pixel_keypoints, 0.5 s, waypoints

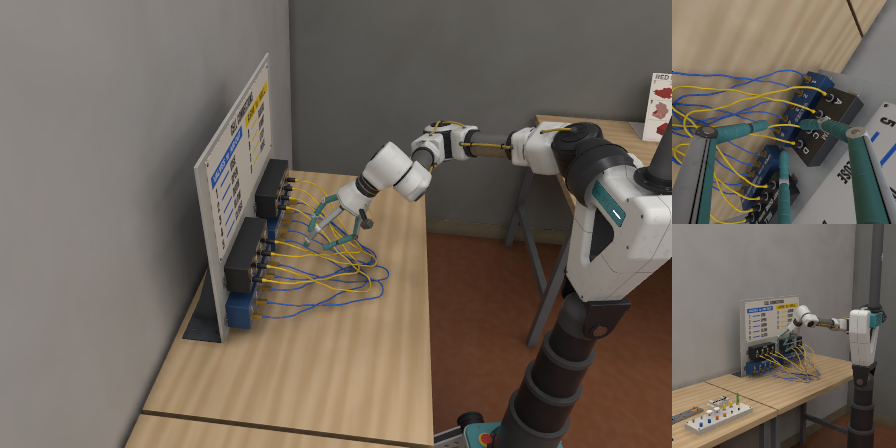R -52 39 1318, -59 60 55, -80 -53 -27, 54, tips 0 -33 200, 29 17 200, -29 17 200. Base. Camera 1052, 3 -79 -61

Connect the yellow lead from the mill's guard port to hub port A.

R519461513504518513479493511i500500500m500500500 B500500500
